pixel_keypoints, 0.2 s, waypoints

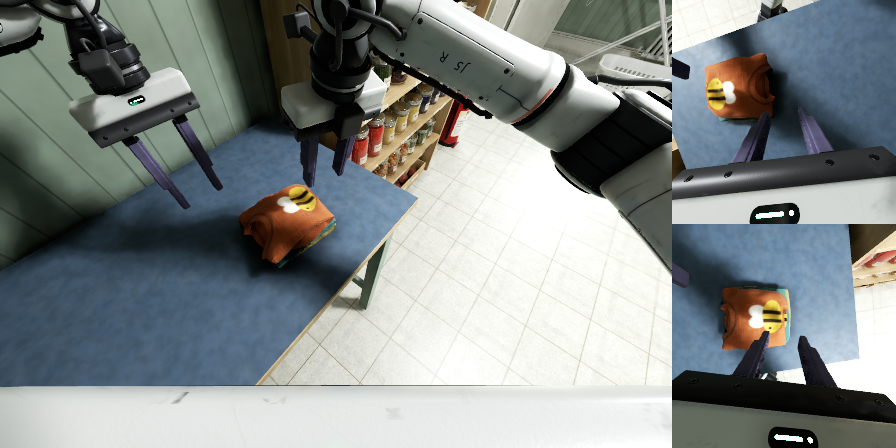R -22 -92 460, -14 46 88, 85 -40 34, 49. L -230 -56 435, 18 69 70, -74 56 -36, 48. Base. Head 0 54. Camera 480, 0 -58 -81

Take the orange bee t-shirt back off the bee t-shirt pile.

R487355467463446475496424477 L323343519350461514386431513
